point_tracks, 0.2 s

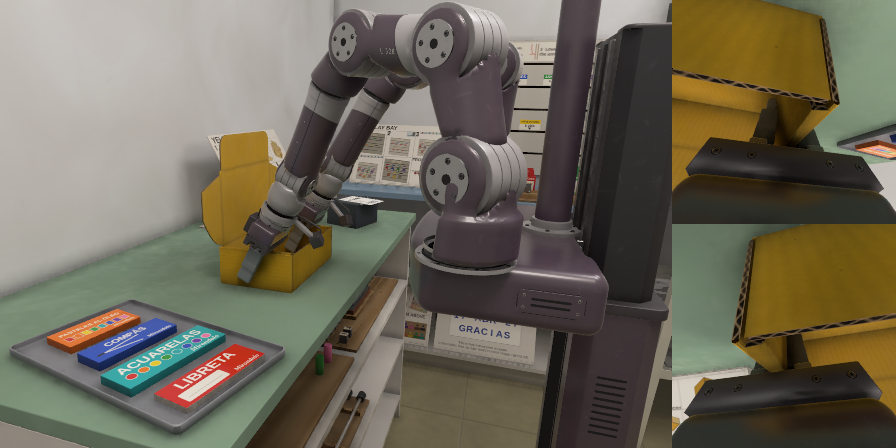R -104 50 1177, -47 81 36, -31 23 -92, 13. L -172 95 963, -45 81 37, -31 25 -92, 23. Base. Camera 1161, 2 -97 -24
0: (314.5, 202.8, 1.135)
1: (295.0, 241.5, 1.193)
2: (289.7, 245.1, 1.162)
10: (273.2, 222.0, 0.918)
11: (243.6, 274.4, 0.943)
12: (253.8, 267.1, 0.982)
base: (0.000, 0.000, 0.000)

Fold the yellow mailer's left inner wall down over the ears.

0: (314.6, 204.9, 1.136)
1: (293.3, 243.6, 1.188)
2: (290.1, 245.8, 1.170)
10: (272.6, 223.4, 0.917)
11: (245.5, 274.2, 0.950)
12: (250.4, 270.8, 0.969)
